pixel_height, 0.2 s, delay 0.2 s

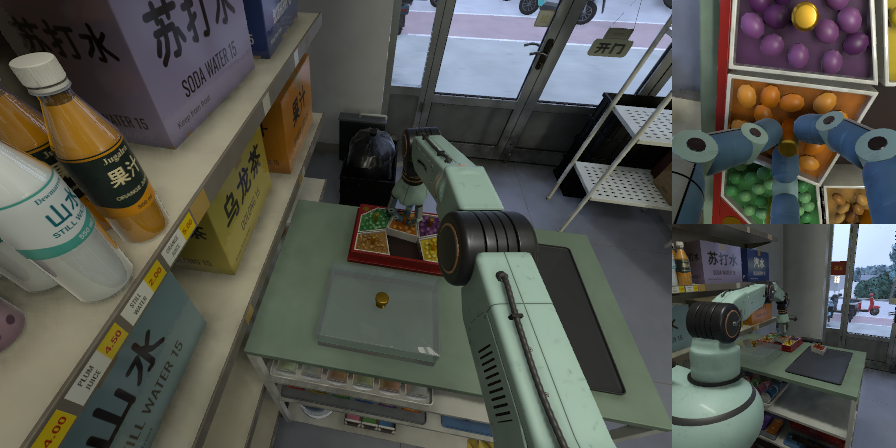R 198 663 616, 4 100 5, -51 6 -86, 10, tips 0 -10 146, 13 8 147, -11 7 146. Base. Camera 724, 0 75 66, 100 0 0

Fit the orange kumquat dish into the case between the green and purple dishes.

R423206115504508502522t500487501i507504500m489505500
